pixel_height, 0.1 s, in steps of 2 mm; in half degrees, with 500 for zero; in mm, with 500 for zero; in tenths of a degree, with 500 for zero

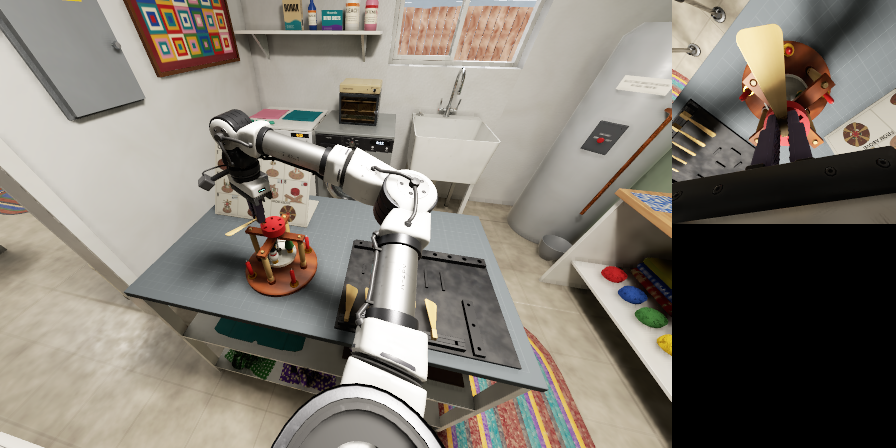R -205 378 461, 0 100 0, -74 0 68, 11. Base. Camera 1441, 0 66 75, 100 0 0

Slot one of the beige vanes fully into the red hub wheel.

R259217529500500501489
